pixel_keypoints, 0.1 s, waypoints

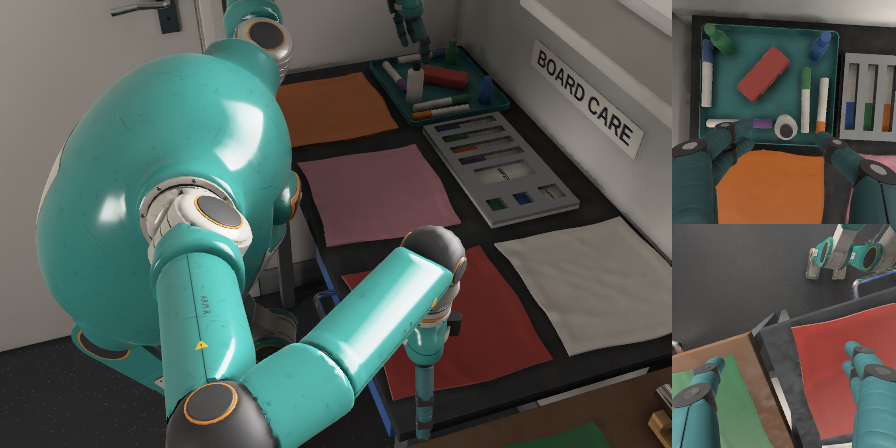R 106 209 881, 0 73 68, -6 -68 73, 126, tips 0 -75 146, 12 74 147, -12 74 147. L 174 -381 1421, 24 66 71, 30 65 -70, 67, tips 0 43 146, 12 -41 147, -12 -41 147. Base. Camera 1622, -1 -73 -68

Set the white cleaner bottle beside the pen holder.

R585646500586804500571664500 L569176512585263512571237509t500497500i500503500m500503500 B499500500
